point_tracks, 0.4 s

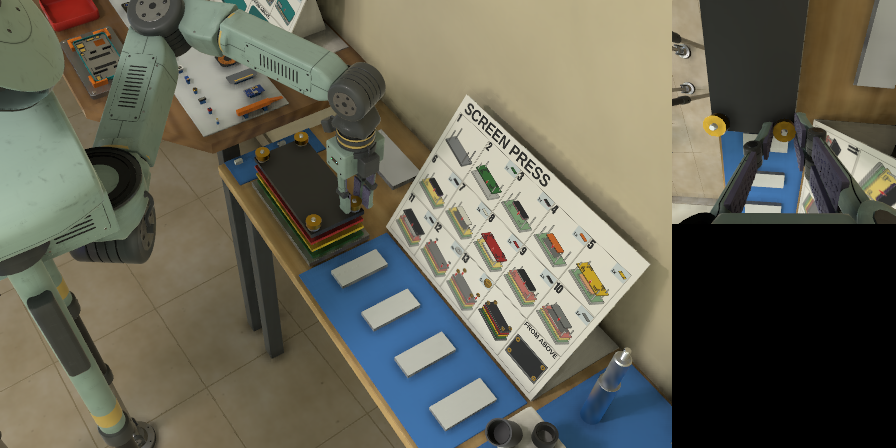R 33 -45 1330, 0 64 77, 82 -45 37, 26. Camera 1099, -1 -64 -77
0: (354.4, 149.4, 1.238)
1: (342.9, 203.3, 1.322)
2: (363.7, 192.1, 1.339)

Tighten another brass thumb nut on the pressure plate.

0: (354.5, 149.3, 1.238)
1: (345.6, 201.7, 1.324)
2: (361.2, 193.4, 1.337)
